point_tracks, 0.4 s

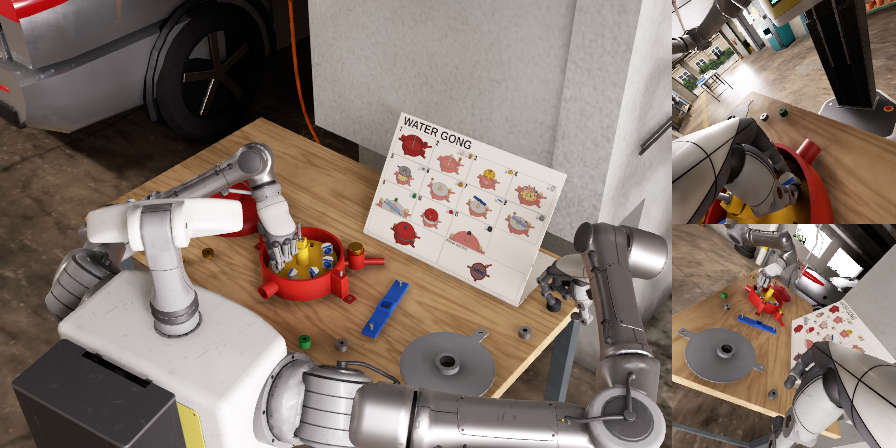R 417 160 1547, 3 78 62, -58 -49 65, 24, tips 15 23 122, 17 78 124, 7 47 80, -11 44 72. L -130 84 1856, 2 77 64, -47 -55 68, 5, tips 16 -34 134, 17 -62 136, 7 -47 73, -11 -45 64. Base. Camera 1273, -3 -78 -62
0: (570.9, 260.5, 1.472)
1: (570.4, 316.4, 1.533)
2: (552.5, 303.0, 1.561)
3: (0.015, 0.023, 0.122)
4: (0.017, 0.078, 0.124)
5: (0.007, 0.047, 0.080)
6: (-0.011, 0.044, 0.072)
10: (272.2, 219.2, 1.780)
11: (273.7, 257.9, 1.865)
12: (278.5, 264.4, 1.848)
13: (0.016, -0.034, 0.134)
14: (0.017, -0.062, 0.136)
15: (0.007, -0.047, 0.073)
16: (-0.011, -0.045, 0.064)
base: (0.000, 0.000, 0.000)

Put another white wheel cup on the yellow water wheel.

0: (570.8, 260.5, 1.472)
1: (570.4, 316.3, 1.533)
2: (552.4, 303.0, 1.561)
3: (0.014, 0.022, 0.122)
10: (272.4, 220.5, 1.781)
11: (274.3, 259.7, 1.865)
12: (278.1, 265.0, 1.851)
13: (0.017, -0.039, 0.133)
14: (0.018, -0.058, 0.134)
